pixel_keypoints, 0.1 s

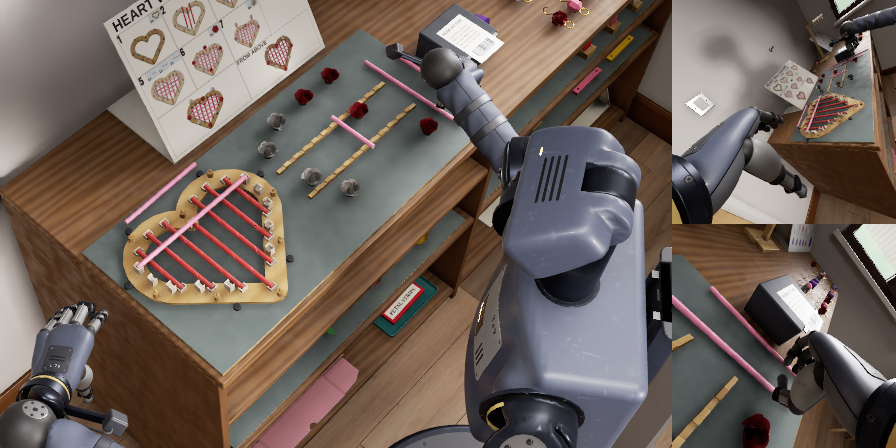R 223 -249 2092, 0 55 83, 48 -73 48, 7, tips 18 31 106, 18 63 108, 7 43 74, -10 40 66, -21 39 60. L -345 186 1509, 3 18 98, -10 98 -18, 96, tips 15 12 123, 21 -106 124, 4 -106 125, -13 -107 122, -28 -104 102. Camera 1621, 5 -56 -83

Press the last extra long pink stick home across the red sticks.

R623247502611315502618303502t500500500i499500500m500500500r500500500l500500500 L234685500
